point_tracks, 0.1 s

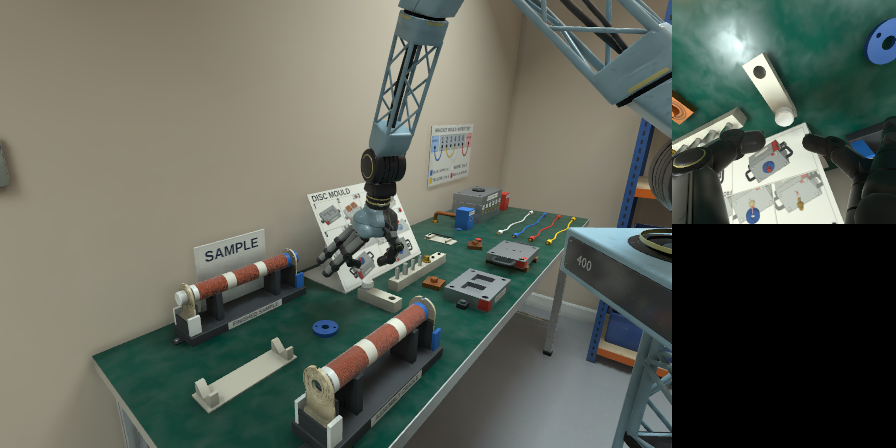R 88 110 968, -7 89 46, -96 7 -28, 44, tips 0 -35 158, 30 124 157, 0 33 160, -30 125 157. Base. Camera 482, 0 -96 -28
0: (373.6, 224.2, 0.913)
1: (379.2, 262.9, 0.977)
2: (356.7, 265.2, 0.959)
3: (0.000, -0.035, 0.158)
4: (0.030, 0.124, 0.157)
5: (0.000, 0.033, 0.160)
6: (-0.030, 0.125, 0.157)
base: (0.000, 0.000, 0.000)

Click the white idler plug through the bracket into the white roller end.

0: (372.3, 225.0, 0.914)
1: (377.9, 262.2, 0.982)
2: (355.8, 265.2, 0.964)
